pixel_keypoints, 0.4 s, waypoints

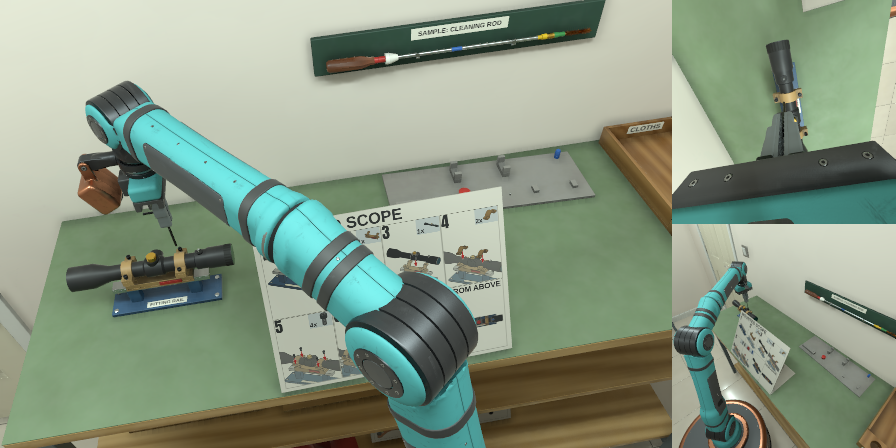R -309 -10 1013, 7 69 72, 17 70 -69, 4. Base. Camera 1757, -7 -69 -72

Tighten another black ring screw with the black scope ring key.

R309410511323482505336487513 B500500500
